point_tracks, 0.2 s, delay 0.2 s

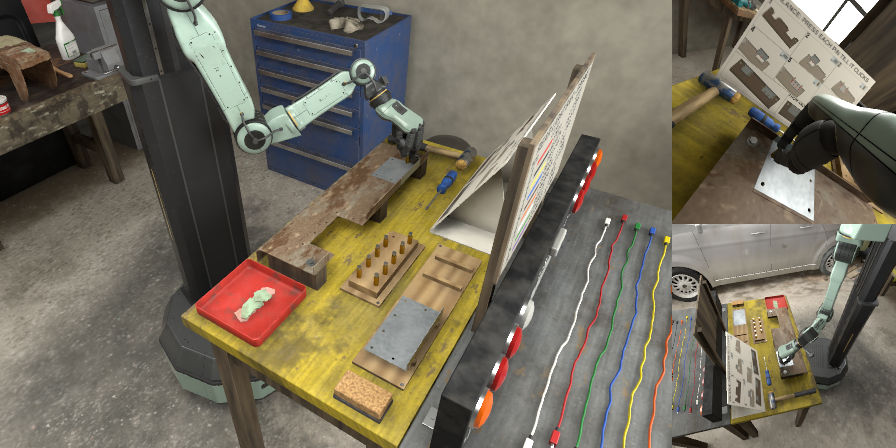R 209 -208 1407, 10 80 59, 83 25 -49, 0, tips 20 46 148, 22 67 150, 8 54 76, -14 51 67. Base. Camera 1628, -1 -78 -63
0: (406.1, 112.8, 1.337)
1: (403.8, 150.8, 1.412)
2: (410.0, 152.1, 1.402)
3: (0.020, 0.046, 0.148)
4: (0.022, 0.067, 0.150)
5: (0.008, 0.054, 0.076)
6: (-0.014, 0.051, 0.067)
base: (0.000, 0.000, 0.000)

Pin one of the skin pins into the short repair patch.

0: (405.8, 117.0, 1.345)
1: (403.3, 154.6, 1.420)
2: (409.5, 155.9, 1.410)
3: (0.024, 0.065, 0.141)
4: (0.025, 0.049, 0.143)
5: (0.008, 0.053, 0.076)
6: (-0.014, 0.051, 0.068)
